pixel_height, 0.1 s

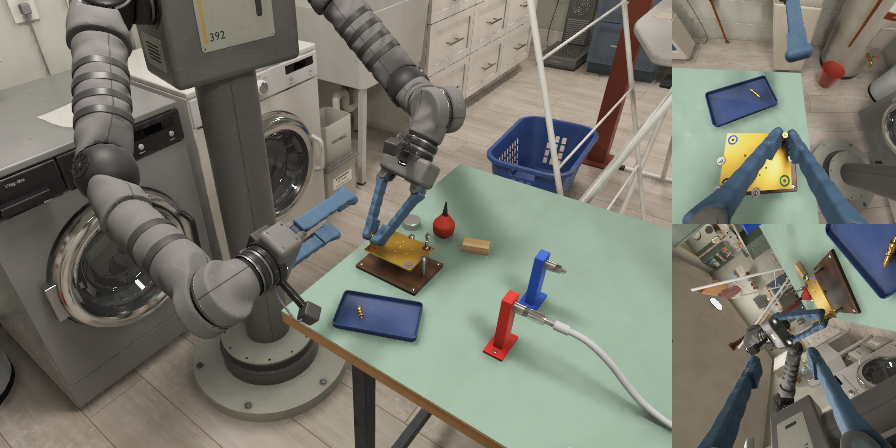R -19 463 669, 62 5 78, -34 92 21, 70. L 47 567 751, -47 78 -41, -65 1 76, 4. Camera 639, -2 58 81, 100 4 0

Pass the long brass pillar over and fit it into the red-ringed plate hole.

R335215176 L374237067500500500496
